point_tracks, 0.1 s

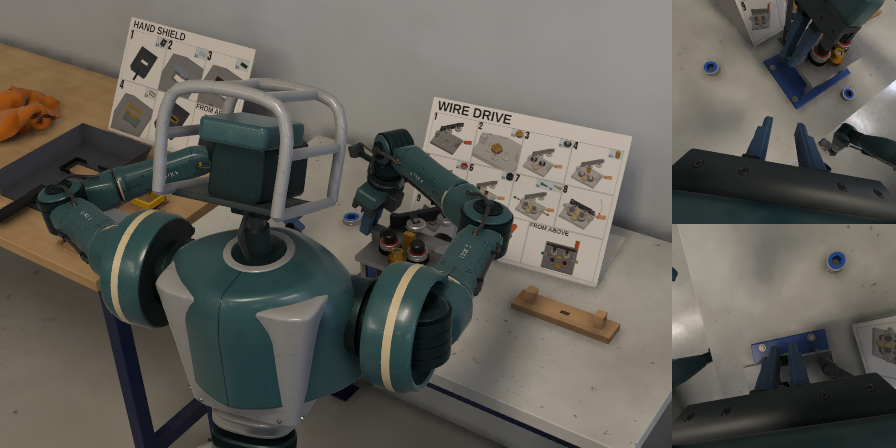R 65 3 2059, -20 70 69, 59 -47 65, 12. L -78 -7 2019, 62 61 50, 14 54 -83, 32. Base. Camera 1268, -6 -83 -56
0: (381.9, 180.7, 1.977)
1: (363.2, 228.5, 2.049)
2: (372.5, 220.7, 2.070)
10: (254.5, 180.8, 1.958)
11: (296.5, 226.7, 1.997)
12: (293.6, 212.5, 2.040)
base: (0.000, 0.000, 0.000)

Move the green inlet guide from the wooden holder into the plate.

0: (382.2, 180.8, 1.976)
1: (365.5, 227.4, 2.051)
2: (371.4, 222.5, 2.065)
10: (254.6, 180.8, 1.958)
11: (296.7, 226.7, 1.997)
12: (293.7, 212.4, 2.040)
